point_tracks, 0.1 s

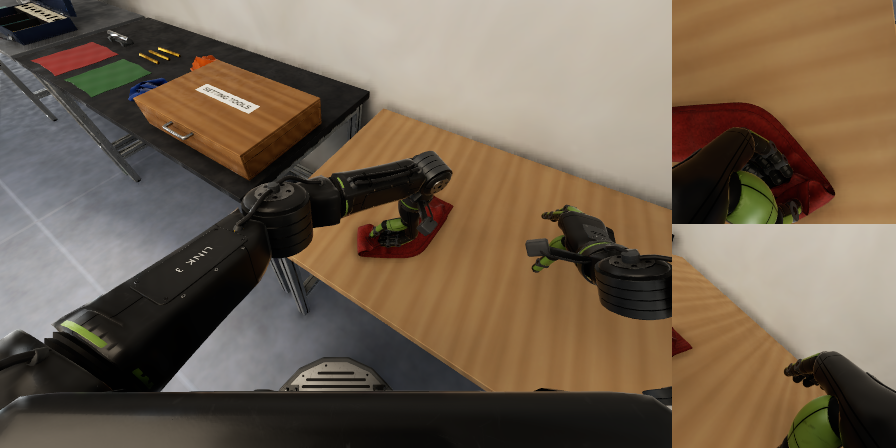R 434 36 530, 16 29 94, 39 -89 21, 96, tips 15 -12 123, 21 105 124, 4 106 125, -12 107 122, -28 105 102. L 110 35 646, -70 36 61, -70 -46 -54, 23, tips 15 -28 124, 21 -66 125, 4 -66 125, -13 -66 122, -28 -68 110. Base. Head 0 54. Camera 1388, 0 -58 -81
0: (588.4, 223.6, 0.416)
1: (536.9, 266.1, 0.518)
2: (549.3, 215.4, 0.542)
3: (0.015, -0.012, 0.123)
4: (0.021, 0.105, 0.124)
5: (0.004, 0.106, 0.125)
6: (-0.012, 0.107, 0.122)
7: (-0.028, 0.105, 0.102)
10: (421.1, 219.6, 0.573)
11: (372.8, 233.2, 0.635)
12: (383.2, 240.6, 0.658)
13: (0.015, -0.028, 0.124)
14: (0.021, -0.066, 0.125)
15: (0.004, -0.066, 0.125)
16: (-0.013, -0.066, 0.122)
17: (-0.028, -0.068, 0.110)
base: (0.000, 0.000, 0.000)
head: (-0.001, 0.948)

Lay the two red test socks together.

0: (588.6, 223.7, 0.417)
1: (537.1, 266.1, 0.518)
2: (549.5, 215.6, 0.542)
7: (-0.028, 0.104, 0.102)
10: (423.4, 219.2, 0.570)
11: (373.9, 232.5, 0.630)
12: (385.5, 240.7, 0.656)
13: (0.015, -0.025, 0.124)
14: (0.021, -0.068, 0.125)
15: (0.004, -0.068, 0.125)
16: (-0.013, -0.069, 0.122)
17: (-0.027, -0.070, 0.109)
